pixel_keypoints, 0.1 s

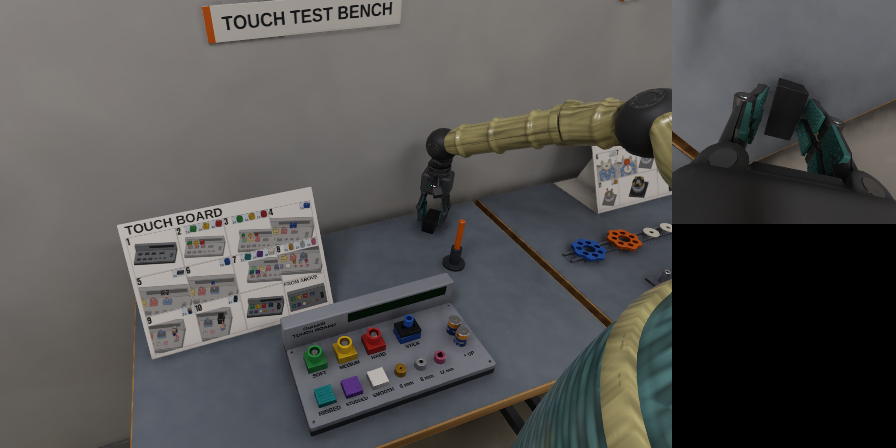R 286 -26 1269, 2 80 60, -88 -27 39, 50. Base. Camera 799, -1 -79 -61

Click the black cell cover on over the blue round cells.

R600434500600487506590484494 B500500500
